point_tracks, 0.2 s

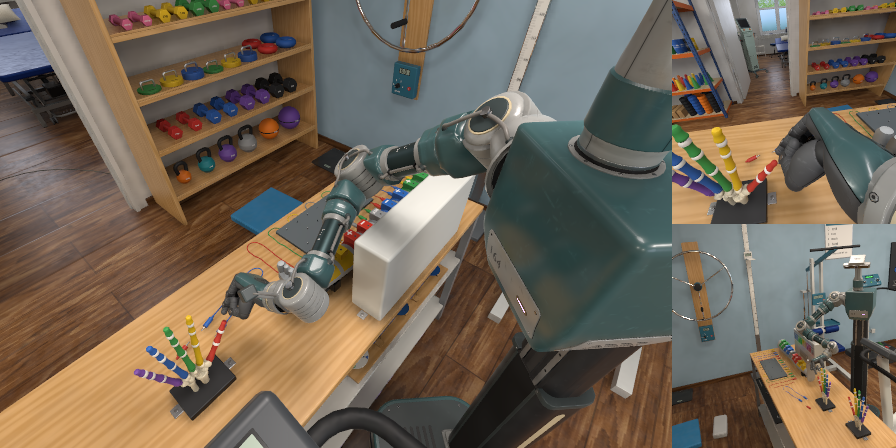R -238 186 736, -66 67 36, -41 -71 57, 0, tips 21 45 80, 18 46 123, 6 44 75, -10 40 66, -22 39 60. Base. Camera 1577, -1 -73 -68
0: (257.1, 275.2, 0.693)
1: (226.3, 313.0, 0.730)
2: (224.2, 305.1, 0.742)
3: (0.021, 0.045, 0.080)
4: (0.018, 0.046, 0.123)
5: (0.006, 0.044, 0.075)
6: (-0.010, 0.040, 0.066)
7: (-0.022, 0.039, 0.060)
base: (0.000, 0.000, 0.000)

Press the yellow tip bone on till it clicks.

0: (257.8, 264.9, 0.681)
1: (227.8, 304.1, 0.720)
2: (225.1, 296.2, 0.731)
3: (0.021, 0.045, 0.081)
4: (0.018, 0.048, 0.124)
5: (0.006, 0.043, 0.075)
